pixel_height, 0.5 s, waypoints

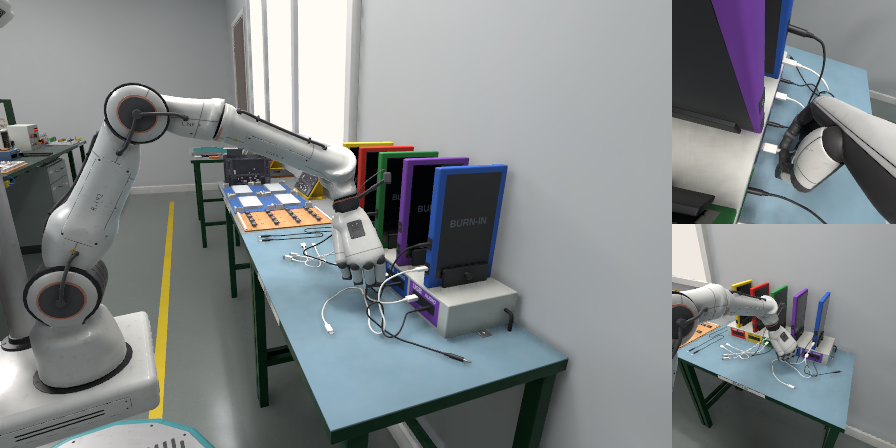R 105 415 853, 21 90 39, 20 35 -91, 0, tips 22 55 156, 27 73 157, 9 62 97, -14 59 86, -30 57 78. Base. Camera 452, 1 30 95, 100 -2 0

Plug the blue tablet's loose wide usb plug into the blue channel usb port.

R375279035500500500500t505515492i503488492m500500499r500500499l500500499 B500500500
